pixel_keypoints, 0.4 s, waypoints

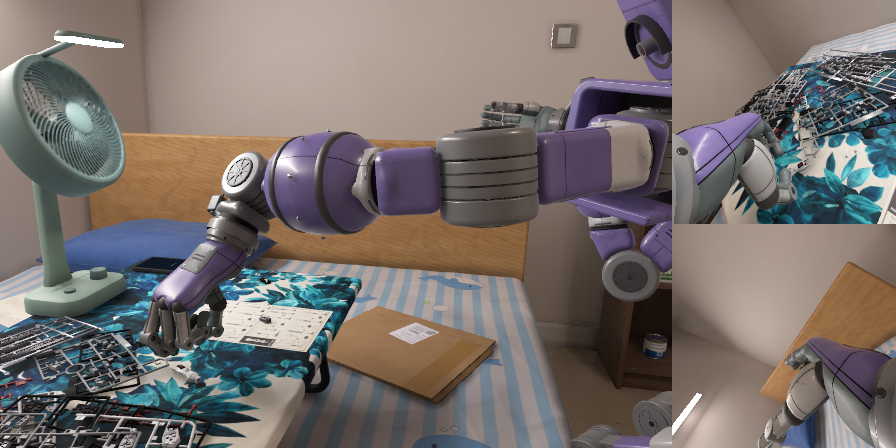R 340 -253 1162, -97 -20 13, 15 -11 98, 96, tips 15 -12 123, 21 106 124, 4 106 125, -13 107 122. L -180 157 650, -1 97 24, 64 -18 74, 11, tips 17 -29 106, 18 -66 108, 6 -43 74, -10 -40 66. Camera 563, 1 -97 -24

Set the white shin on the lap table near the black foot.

R709341500 L348601515366727516342745511t500500500i500500500m500500501r500500500
